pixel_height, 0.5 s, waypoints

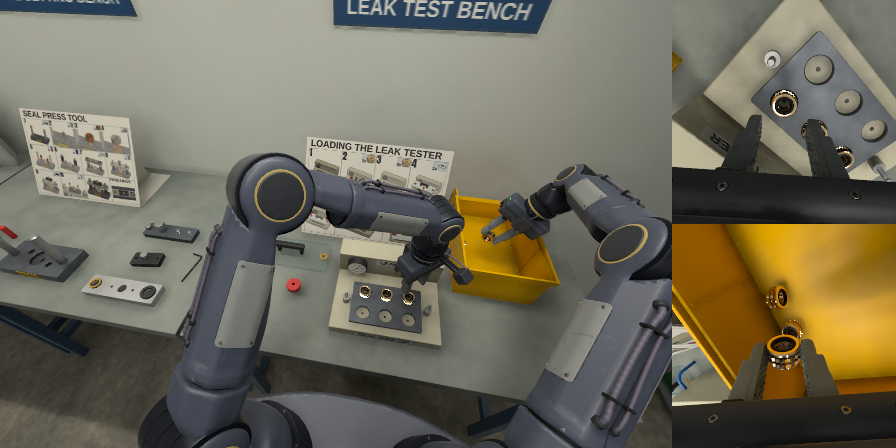R 423 586 498, -43 89 13, 74 43 -52, 30. L 185 591 350, 0 100 0, -86 0 -50, 39. Base. Camera 702, 0 74 68, 100 0 0

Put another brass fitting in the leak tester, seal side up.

R478230188544444503470 L412275144500535484505 B500500500
